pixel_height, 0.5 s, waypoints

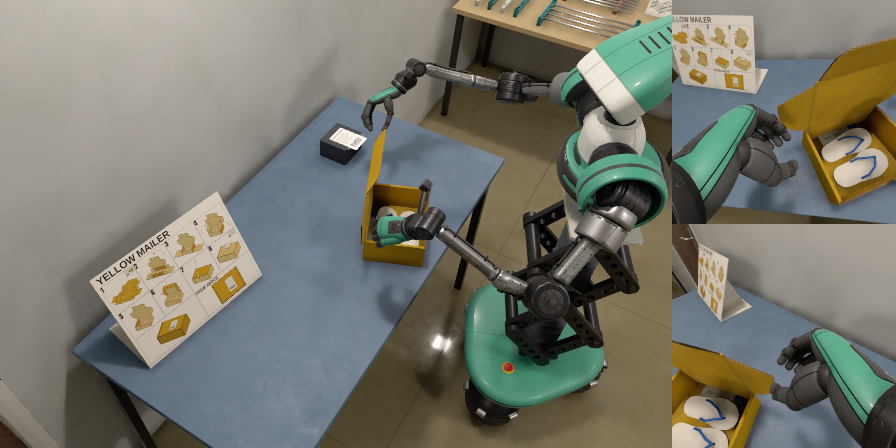R 135 1208 1509, -7 79 -61, -99 3 15, 28, tips 15 25 124, 21 69 125, 4 69 125, -12 69 122, -27 71 109. L 160 1221 1078, 17 86 48, 98 -9 -17, 28, tips 15 -25 124, 21 -68 126, 4 -68 125, -12 -68 122, -28 -71 109. Base. Camera 1462, 0 74 67, 100 0 0

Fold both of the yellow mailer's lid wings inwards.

R376127254500500500501t500500500i500500500m500500500r500501500l500500500 L360225255516496506499i500500500m500500500r500500500l500500500
